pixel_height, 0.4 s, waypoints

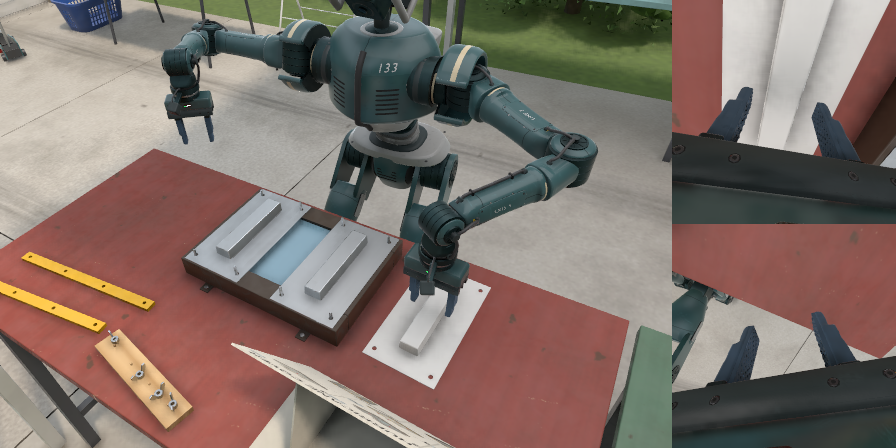R -400 697 1153, 0 100 1, -99 0 -11, 57. L 151 789 648, 0 100 0, -84 0 55, 64. Base. Camera 842, -3 66 75, 100 5 0

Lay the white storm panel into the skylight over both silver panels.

R197137144 L431303048500500500500
